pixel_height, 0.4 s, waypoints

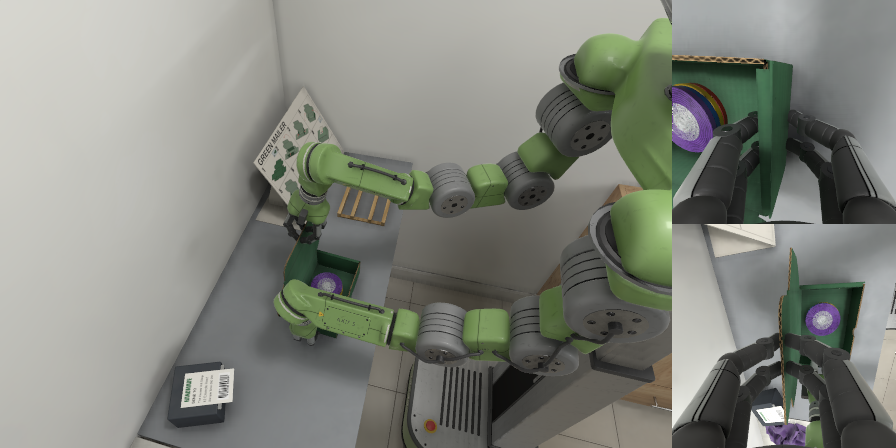R -89 773 623, -21 97 8, 92 22 -33, 0, tips 19 -6 146, 18 6 146, -18 7 146, -18 -6 145. L -75 998 475, 7 97 23, -29 24 -93, 4, tips 18 9 146, 18 -10 146, -18 -11 147, -18 8 145. Base. Camera 1016, -1 77 64, 100 1 0

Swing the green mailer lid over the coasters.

R312236234524500566500t500522487i500472483m500471483r500528482 L311327019500500500496t501482491i499529483m500532481r500469479 B500500500
